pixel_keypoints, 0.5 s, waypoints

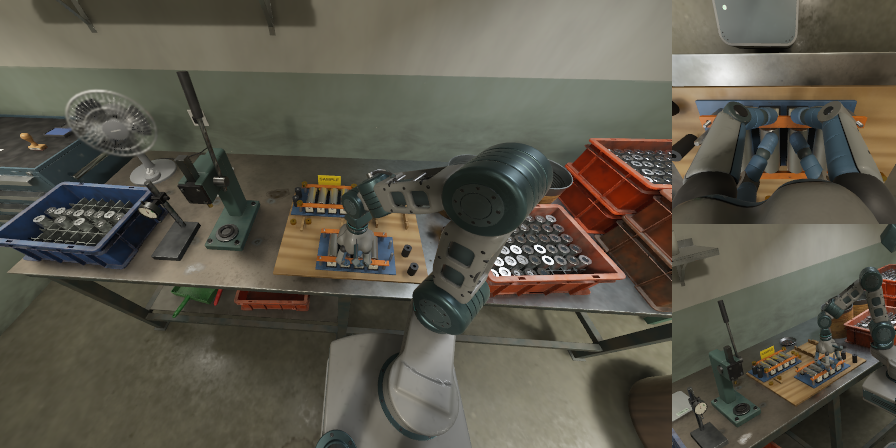R 57 109 741, -1 64 77, -65 -59 48, 31, tips 0 -25 158, 26 0 158, 0 25 158, -25 0 157. Base. Head 4 50. Camera 1543, 0 -64 -77

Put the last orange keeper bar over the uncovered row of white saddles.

R512503498517545497504529500t500500500i500500500m500501500r500500500 B500500500
